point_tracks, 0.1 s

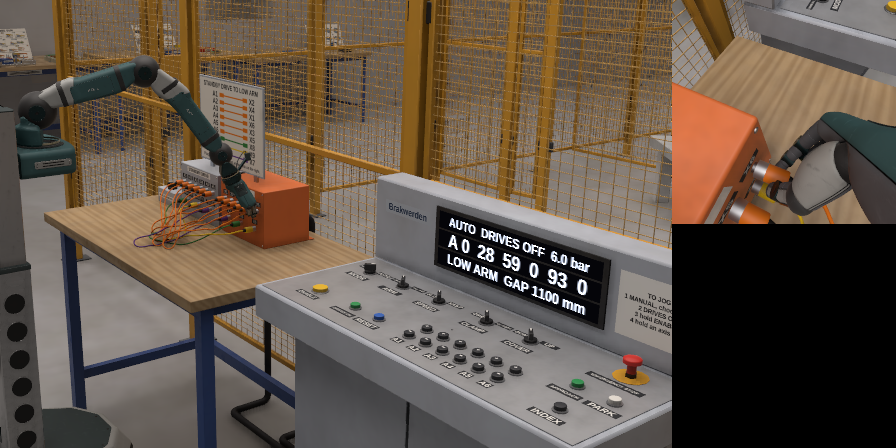R -288 -40 3120, 7 55 83, 51 70 -51, 4, tips 13 34 123, 16 61 126, 6 45 62. Base. Camera 1824, 2 -96 -28
0: (244.1, 190.4, 3.020)
1: (247.8, 208.7, 3.126)
2: (251.1, 213.6, 3.114)
3: (0.013, 0.034, 0.123)
4: (0.016, 0.061, 0.126)
5: (0.006, 0.045, 0.062)
base: (0.000, 0.000, 0.000)

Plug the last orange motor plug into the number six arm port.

0: (243.8, 189.7, 3.022)
1: (247.8, 208.4, 3.127)
2: (250.6, 212.5, 3.116)
3: (0.020, 0.069, 0.106)
4: (0.023, 0.024, 0.105)
base: (0.000, 0.000, -0.001)
